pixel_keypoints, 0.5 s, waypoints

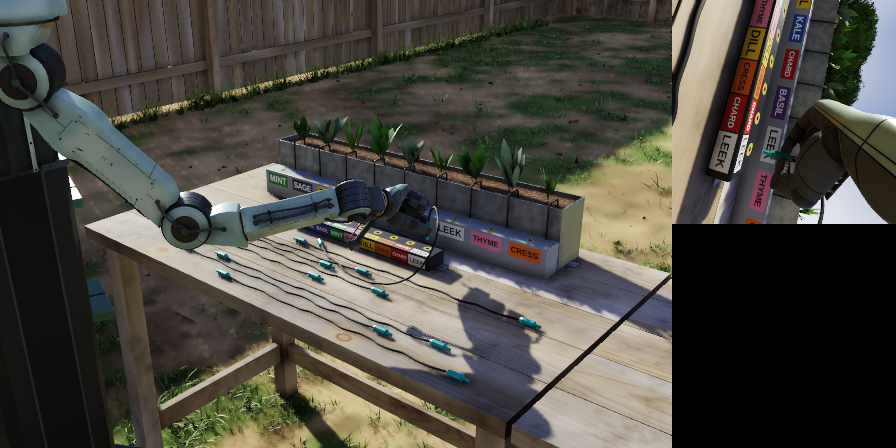R 220 5 1723, 88 41 25, -5 -44 90, 1, tips 23 40 128, 25 66 130, 8 54 76, -14 52 68. Base. Camera 760, -3 -92 -38

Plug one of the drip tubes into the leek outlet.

R550477503596510504594506501t500510495i501492496m500501498r500500498 B500500500
